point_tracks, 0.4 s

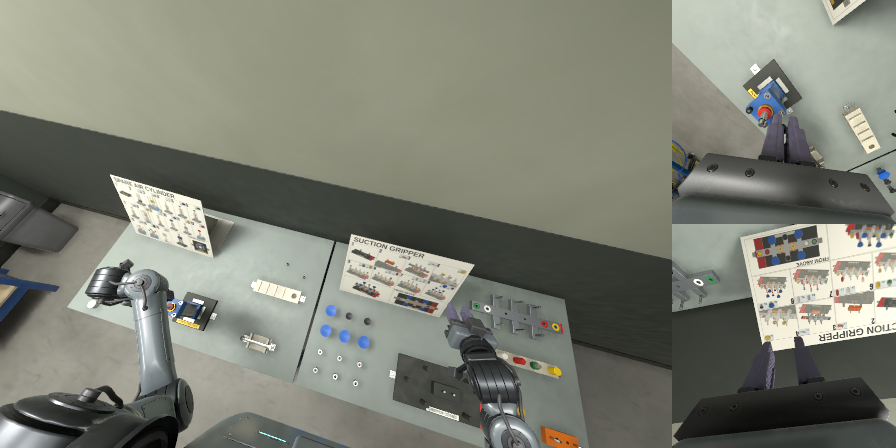R 342 246 634, 18 -30 94, -97 -23 12, 30. L -557 239 739, 0 44 90, 89 -40 20, 9. Base. Head 15 64. Camera 992, 0 -44 -90
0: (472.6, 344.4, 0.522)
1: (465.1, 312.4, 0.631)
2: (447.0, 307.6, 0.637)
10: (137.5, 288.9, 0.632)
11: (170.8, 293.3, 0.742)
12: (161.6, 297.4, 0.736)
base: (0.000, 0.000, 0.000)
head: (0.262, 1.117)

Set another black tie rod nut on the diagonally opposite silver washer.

0: (472.8, 344.3, 0.522)
1: (465.3, 312.4, 0.631)
2: (447.2, 307.6, 0.637)
10: (144.9, 292.2, 0.660)
11: (175.6, 295.9, 0.771)
12: (167.7, 299.9, 0.765)
head: (0.264, 1.117)
